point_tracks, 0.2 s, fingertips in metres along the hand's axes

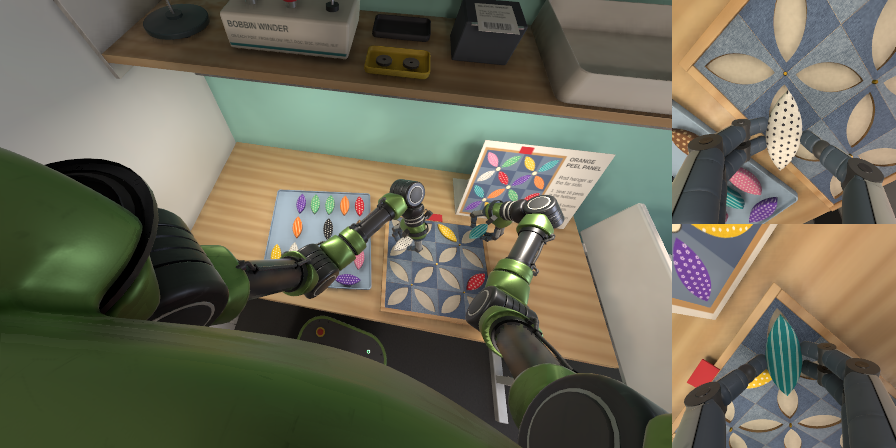R 524 22 890, 0 46 89, 59 72 -37, 33, tips 0 -25 145, 12 24 146, -12 24 146. L 244 64 867, 0 46 89, 59 72 -37, 33, tips 0 25 145, 12 -24 146, -12 -24 147. Base. Camera 882, 0 -46 -89
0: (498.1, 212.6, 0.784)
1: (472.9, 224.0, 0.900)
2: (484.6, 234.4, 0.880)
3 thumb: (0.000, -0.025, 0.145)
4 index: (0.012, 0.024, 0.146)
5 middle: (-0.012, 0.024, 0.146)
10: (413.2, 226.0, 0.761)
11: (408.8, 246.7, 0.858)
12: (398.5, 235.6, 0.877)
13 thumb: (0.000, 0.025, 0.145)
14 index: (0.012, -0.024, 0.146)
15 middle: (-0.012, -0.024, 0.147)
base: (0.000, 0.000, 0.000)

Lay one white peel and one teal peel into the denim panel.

0: (497.7, 212.5, 0.784)
1: (474.1, 225.3, 0.898)
2: (482.5, 232.8, 0.883)
3 thumb: (0.000, -0.013, 0.141)
4 index: (0.012, 0.013, 0.143)
5 middle: (-0.012, 0.013, 0.143)
10: (412.7, 226.1, 0.761)
11: (406.9, 245.2, 0.860)
12: (399.5, 237.3, 0.874)
13 thumb: (0.000, 0.014, 0.142)
14 index: (0.012, -0.014, 0.143)
15 middle: (-0.012, -0.014, 0.144)
